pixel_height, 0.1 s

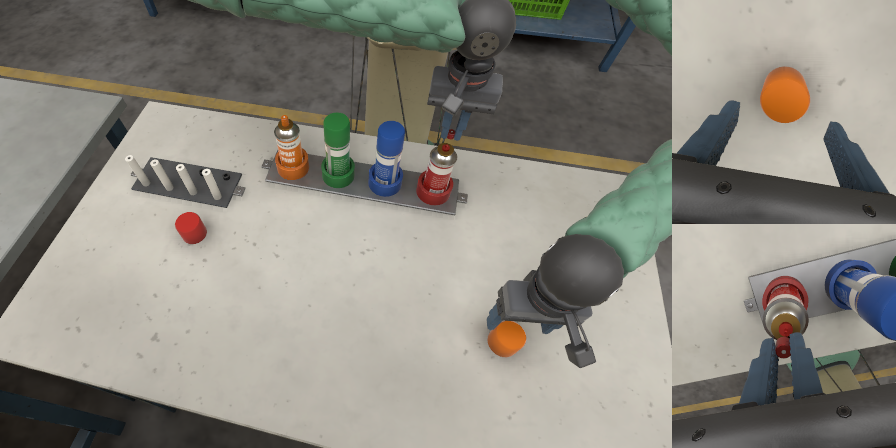R 201 566 552, 0 100 0, -97 0 24, 13. L 286 674 219, 0 100 1, -100 0 9, 78. Base. Camera 764, -2 85 53, 100 3 0

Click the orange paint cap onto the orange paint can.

R451130198500500500487 L520326089499500500500 B500500500
